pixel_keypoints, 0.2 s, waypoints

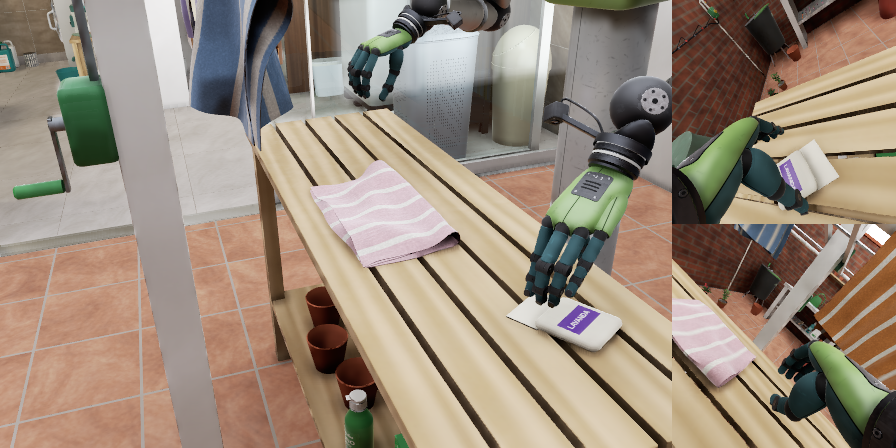R 77 -266 1266, -22 94 26, -79 -1 -62, 32, tips 15 23 124, 21 70 125, 4 70 125, -12 70 121, -27 72 109. L 283 61 788, 1 89 46, 74 -32 59, 96, tips 15 13 123, 21 -104 125, 4 -106 125, -12 -107 121, -28 -104 102. Camera 1217, -5 -89 -45

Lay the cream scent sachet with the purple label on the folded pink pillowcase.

R559204515552297513534289513t500500500i500501500m500500500r500500500l500500500 L759457487764564488721617480t500501500i500498500m501501500l500500500
